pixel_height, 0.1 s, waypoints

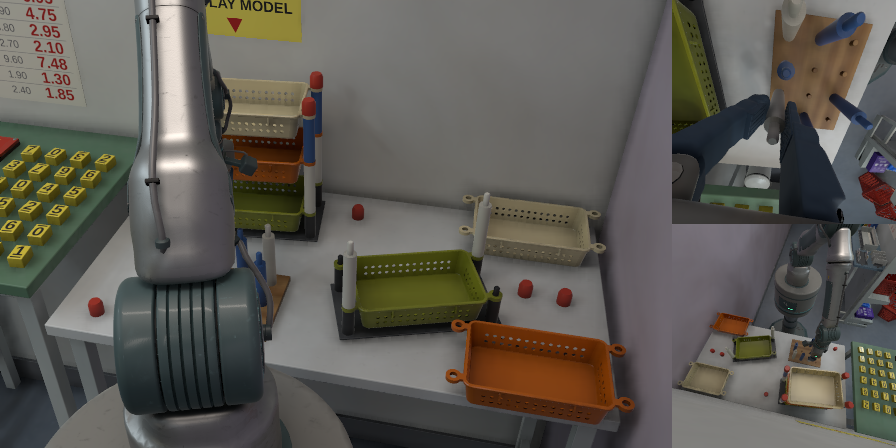R -204 731 990, 0 100 0, -37 0 -93, 19. Base. Camera 849, 1 59 81, 100 -1 0

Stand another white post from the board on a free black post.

R238201152500500500491 B500500500
